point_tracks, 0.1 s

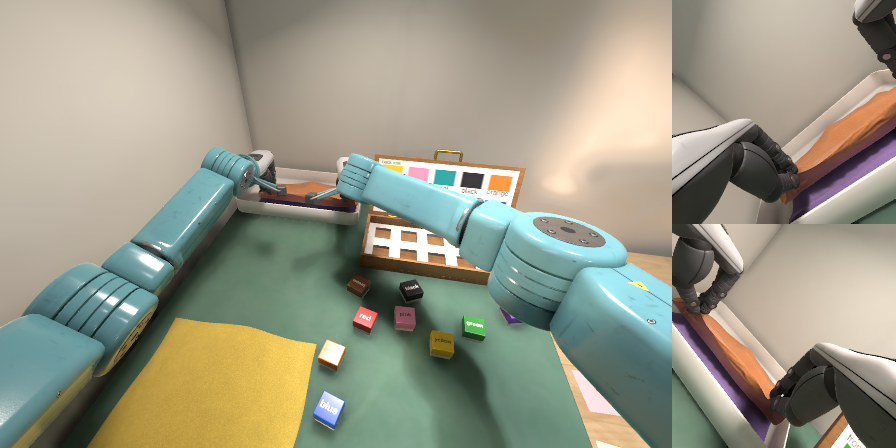R 22 -72 712, -1 47 88, -3 -88 47, 0, tips 15 36 123, 21 45 124, 4 42 123. L -159 -94 739, 2 45 89, -6 89 -45, 0, tips 16 -34 124, 21 -47 125, 6 -43 123. Base. Head 0 40. Camera 461, 0 -77 -64
0: (346.3, 158.8, 0.606)
1: (344.4, 195.9, 0.708)
2: (344.0, 188.8, 0.717)
3: (0.015, 0.036, 0.123)
4: (0.021, 0.045, 0.124)
5: (0.004, 0.042, 0.123)
10: (257.0, 151.9, 0.632)
11: (268.8, 187.9, 0.734)
12: (270.0, 181.0, 0.743)
13: (0.016, -0.034, 0.124)
14: (0.021, -0.047, 0.125)
15: (0.006, -0.043, 0.123)
base: (0.000, 0.000, 0.000)
head: (0.001, 0.699)

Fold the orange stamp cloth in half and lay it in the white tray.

0: (345.6, 160.3, 0.605)
1: (343.9, 198.7, 0.704)
2: (343.5, 191.7, 0.714)
3: (0.019, 0.062, 0.112)
4: (0.018, 0.027, 0.114)
5: (0.005, 0.037, 0.119)
10: (256.1, 152.7, 0.631)
11: (267.8, 190.2, 0.731)
12: (269.2, 183.5, 0.741)
13: (0.019, -0.065, 0.110)
14: (0.018, -0.026, 0.113)
15: (0.005, -0.036, 0.119)
head: (0.003, 0.699)
